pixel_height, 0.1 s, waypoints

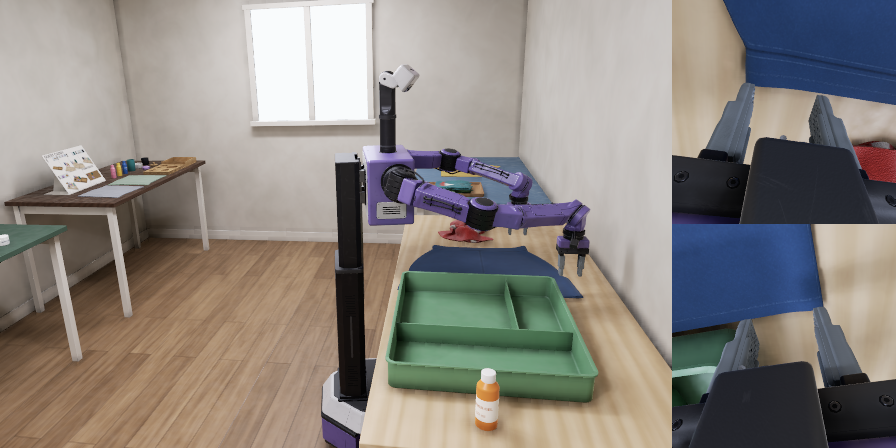R 775 743 1741, 0 100 0, 98 -1 -18, 50. L 735 743 2188, 0 100 0, -98 0 19, 50. Base. Camera 831, -1 30 95, 100 4 0

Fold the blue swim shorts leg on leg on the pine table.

R569272082500501501490 L517232082500499501490 B500500500
